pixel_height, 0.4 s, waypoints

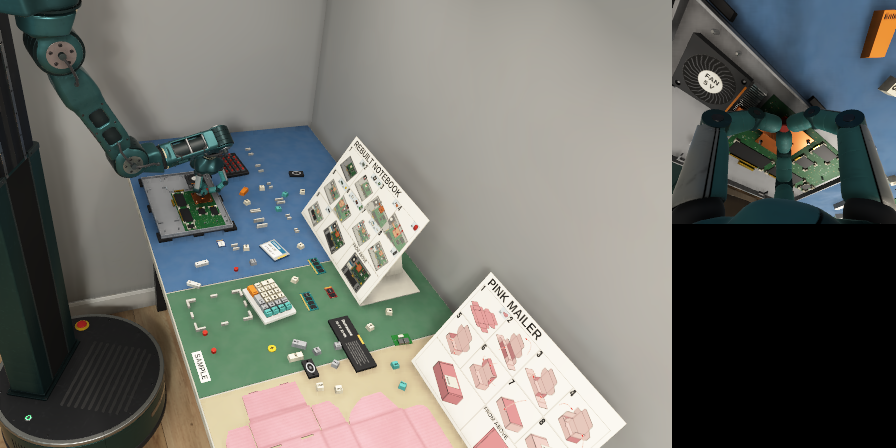R -254 1119 1543, 0 100 -1, 63 -1 -77, 7, tips 0 -12 135, 11 6 135, -10 6 135. Base. Camera 1139, 8 61 79, 99 -14 0

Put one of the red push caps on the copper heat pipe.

R206192019500500500499t500500500i500500500m500500500 B500500500
